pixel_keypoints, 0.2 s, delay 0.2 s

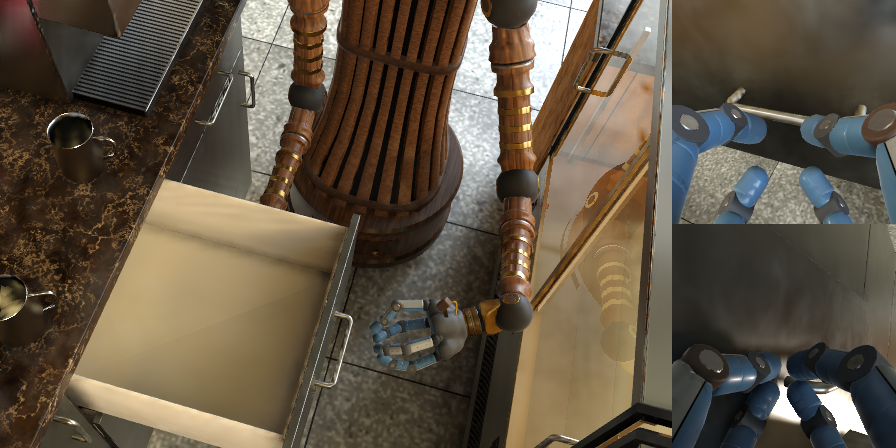R -393 193 1936, -74 67 1, 33 38 -86, 14, tips 0 -17 179, 17 0 178, 0 17 179, -18 -1 180. L 96 250 1574, -97 23 7, -24 -95 -18, 44, tips 0 32 179, 32 0 179, 0 -32 179, -32 0 179. Camera 2325, 6 -49 -87

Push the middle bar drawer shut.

R380561501344601502347612499t500500500i500500500m500500500r495499502 L599656500541656500548693500i500500500m500500500r500500500
